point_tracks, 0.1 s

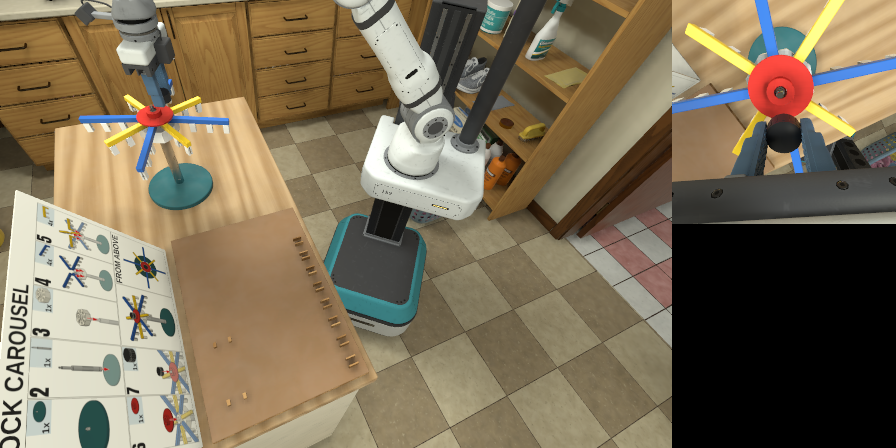R -356 -264 723, -8 60 80, 3 -80 60, 31. Base. Camera 1605, 9 -60 -80
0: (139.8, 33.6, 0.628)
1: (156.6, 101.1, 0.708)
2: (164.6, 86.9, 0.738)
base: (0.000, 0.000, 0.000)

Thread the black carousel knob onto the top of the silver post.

0: (134.0, 34.2, 0.629)
1: (153.9, 97.2, 0.718)
2: (157.2, 91.5, 0.731)
